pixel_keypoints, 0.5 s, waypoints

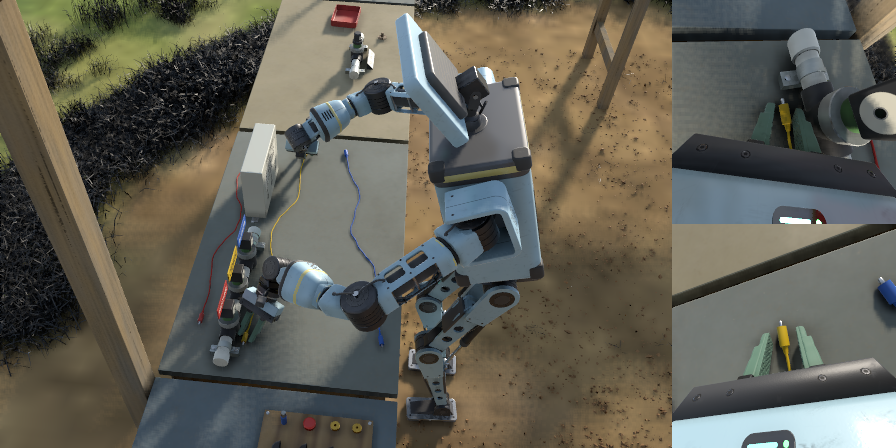R -109 -262 2343, 8 12 99, 98 15 -10, 34. L -248 308 1797, -45 88 18, -84 -48 25, 27. Base. Camera 1540, 1 -69 -73

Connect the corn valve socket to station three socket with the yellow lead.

R465381501467392501472394502 L426606503408661500415666503
